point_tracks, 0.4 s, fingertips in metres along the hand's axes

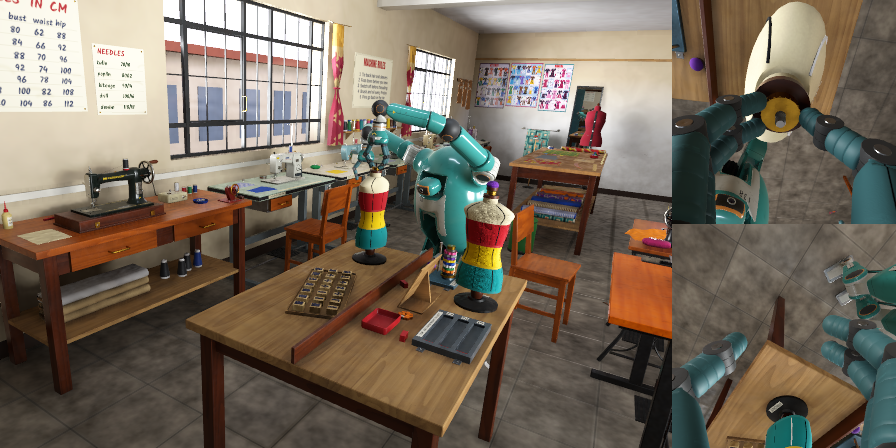R 150 -247 2435, -6 96 27, 100 4 8, 59, tips 0 -39 146, 12 38 146, -12 38 147. L 170 -252 1957, -6 96 27, -89 -17 43, 25, tips 0 21 145, 12 -21 147, -12 -22 146. Base. Camera 1492, 5 -96 -27
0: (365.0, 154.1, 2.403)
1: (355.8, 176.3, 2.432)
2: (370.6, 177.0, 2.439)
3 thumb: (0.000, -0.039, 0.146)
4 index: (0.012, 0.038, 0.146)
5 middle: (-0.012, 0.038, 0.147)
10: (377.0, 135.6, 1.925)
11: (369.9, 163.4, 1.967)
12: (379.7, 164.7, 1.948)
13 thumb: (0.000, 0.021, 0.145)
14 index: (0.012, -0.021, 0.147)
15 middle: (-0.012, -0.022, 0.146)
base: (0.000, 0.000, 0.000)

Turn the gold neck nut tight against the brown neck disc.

0: (365.0, 154.0, 2.403)
1: (355.7, 176.3, 2.432)
2: (370.7, 177.0, 2.439)
10: (376.9, 135.7, 1.925)
11: (372.6, 163.6, 1.969)
12: (376.7, 164.6, 1.947)
13 thumb: (0.000, 0.013, 0.142)
14 index: (0.012, -0.015, 0.145)
15 middle: (-0.012, -0.016, 0.145)
